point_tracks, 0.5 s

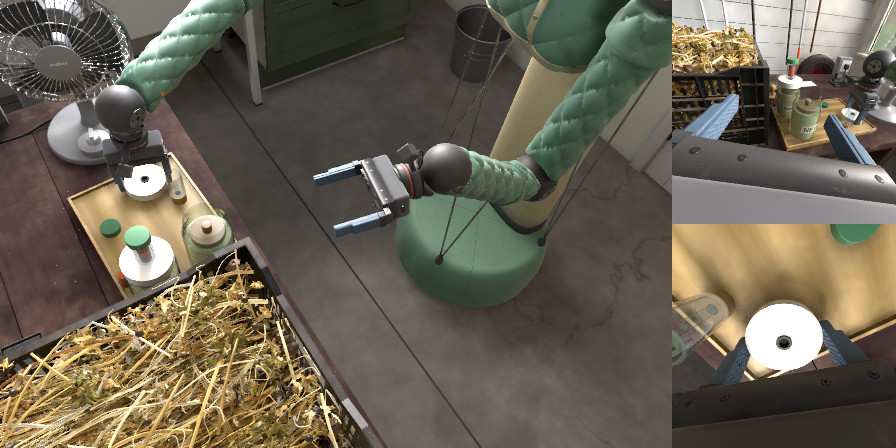R -409 -94 1197, -6 56 82, -95 22 -22, 87. L -9 -34 933, -95 29 -12, -30 -71 64, 110. Base. Camera 1771, 6 -56 -82
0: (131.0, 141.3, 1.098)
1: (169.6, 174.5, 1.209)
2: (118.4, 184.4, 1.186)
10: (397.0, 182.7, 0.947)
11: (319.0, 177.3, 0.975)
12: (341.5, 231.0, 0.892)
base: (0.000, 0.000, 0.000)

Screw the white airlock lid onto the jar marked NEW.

0: (114.1, 123.4, 1.002)
1: (152.7, 157.6, 1.117)
2: (106.6, 175.9, 1.084)
10: (396.1, 182.2, 0.949)
11: (318.3, 176.8, 0.976)
12: (340.7, 230.3, 0.893)
